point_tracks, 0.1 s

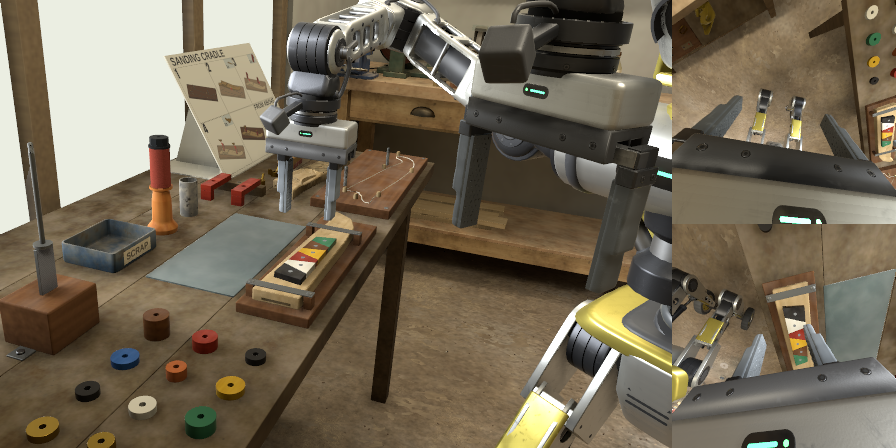R -39 -24 820, -7 93 37, -95 -18 26, 54. L 139 10 431, -7 92 38, -58 -34 74, 110. Camera 439, 7 -92 -37
0: (311.6, 118.8, 0.776)
1: (332.0, 210.0, 0.811)
2: (281.7, 200.8, 0.830)
10: (562.1, 67.4, 0.386)
11: (461.3, 208.1, 0.479)
12: (609.7, 274.0, 0.383)

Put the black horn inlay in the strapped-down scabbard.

0: (314.1, 114.4, 0.772)
1: (334.7, 206.0, 0.808)
2: (284.2, 197.0, 0.827)
10: (561.7, 67.4, 0.386)
11: (460.9, 208.1, 0.479)
12: (609.4, 273.9, 0.383)
